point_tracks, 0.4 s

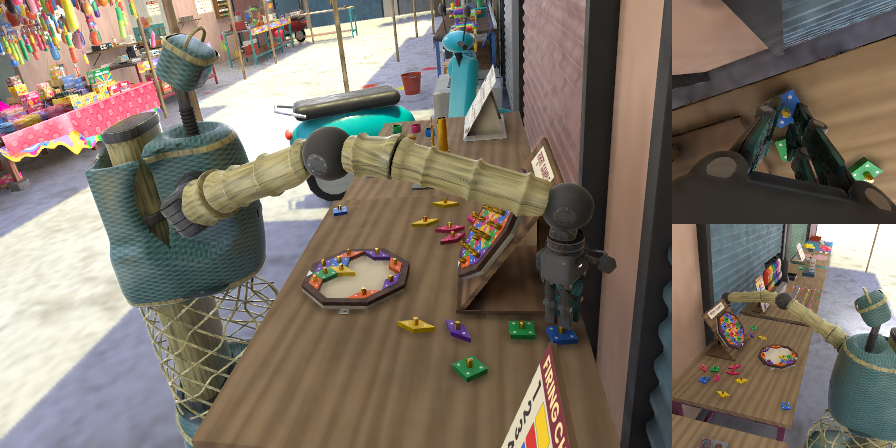R 447 176 1033, 15 90 42, -74 38 -56, 18. Base. Camera 707, -15 -90 -41
0: (563.8, 259.7, 0.983)
1: (566.3, 307.9, 1.043)
2: (556.8, 317.1, 1.022)
base: (0.000, 0.000, 0.000)

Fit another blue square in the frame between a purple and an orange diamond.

0: (562.7, 263.6, 0.985)
1: (565.3, 311.5, 1.045)
2: (555.8, 320.8, 1.024)
